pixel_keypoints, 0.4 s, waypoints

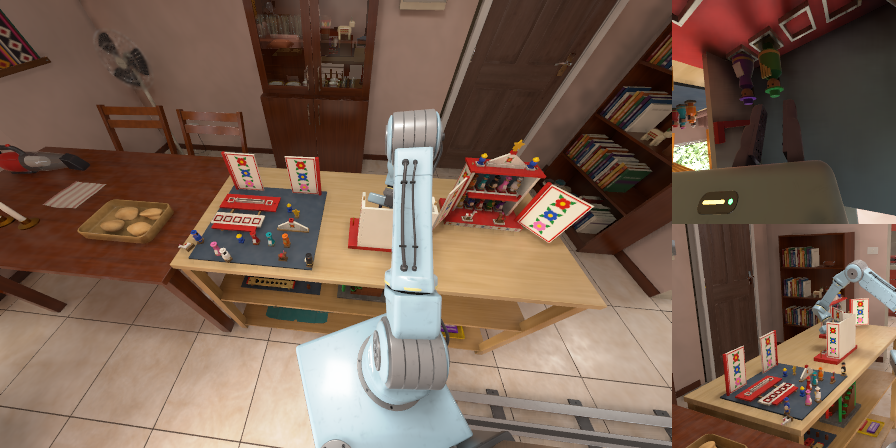R 172 -9 799, -26 95 19, 91 31 -29, 20. Base. Head -19 49. Camera 710, 0 -66 -76

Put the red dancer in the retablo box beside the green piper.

R552430519538476518548481523 B500500500
